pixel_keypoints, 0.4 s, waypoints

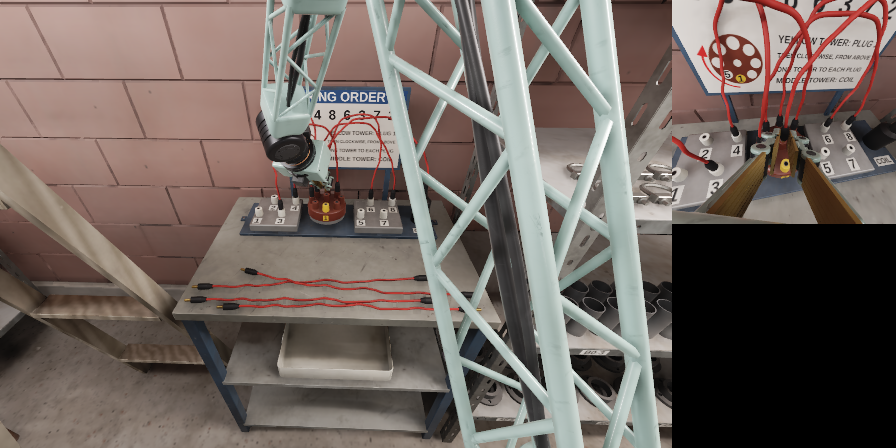R -40 -130 907, 21 15 97, 96 18 -24, 15. Base. Head -12 37. Camera 612, 0 -80 -60

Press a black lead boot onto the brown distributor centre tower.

R477421515484437512491439516 B500500500 E500500
